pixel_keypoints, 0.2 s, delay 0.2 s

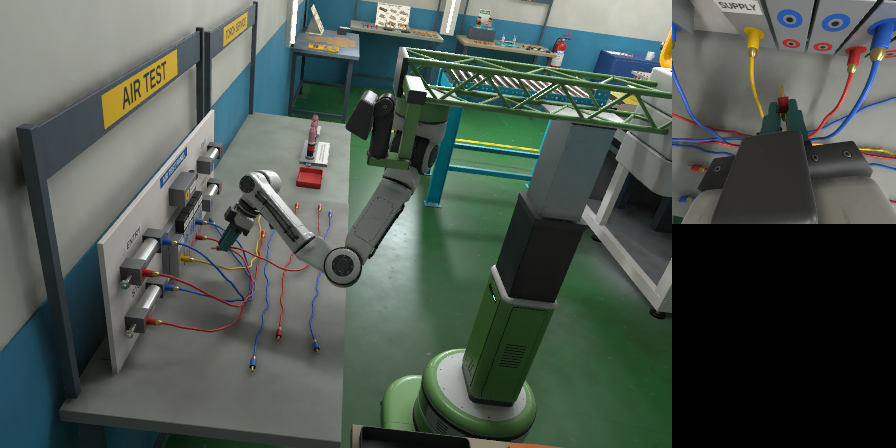R -328 60 1516, -57 78 27, -27 -49 83, 14. Base. Camera 953, 12 -87 -49

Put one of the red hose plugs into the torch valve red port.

R398487523377532535379527527 B500500500
